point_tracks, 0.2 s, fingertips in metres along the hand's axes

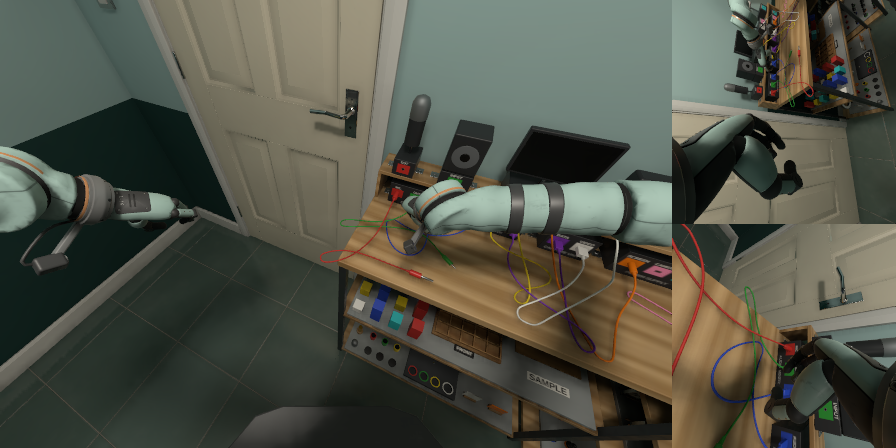R 196 -3 594, 41 46 79, -39 -69 61, 13, tips 14 21 91, 14 57 92, 5 36 63. L -292 0 451, -17 29 94, -93 27 -25, 10, tips 14 -23 90, 15 -56 91, 6 -37 62. Base. Head 0 41. Camera 1365, 0 -66 -75
0: (408.3, 193.8, 0.499)
1: (421.2, 226.7, 0.584)
2: (413.0, 217.2, 0.604)
3 thumb: (0.014, 0.021, 0.091)
4 index: (0.014, 0.057, 0.092)
5 middle: (0.005, 0.036, 0.063)
10: (134.5, 197.1, 0.338)
11: (164.4, 225.2, 0.447)
12: (182.7, 220.6, 0.454)
13 thumb: (0.014, -0.023, 0.090)
14 index: (0.015, -0.056, 0.091)
15 middle: (0.006, -0.037, 0.062)
base: (0.000, 0.000, 0.000)
head: (0.000, 0.721)

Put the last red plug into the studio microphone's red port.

0: (407.2, 197.1, 0.495)
1: (421.6, 233.9, 0.571)
2: (416.0, 223.3, 0.592)
5 middle: (0.005, 0.037, 0.062)
10: (134.7, 197.0, 0.338)
11: (164.5, 225.1, 0.447)
12: (183.0, 220.5, 0.455)
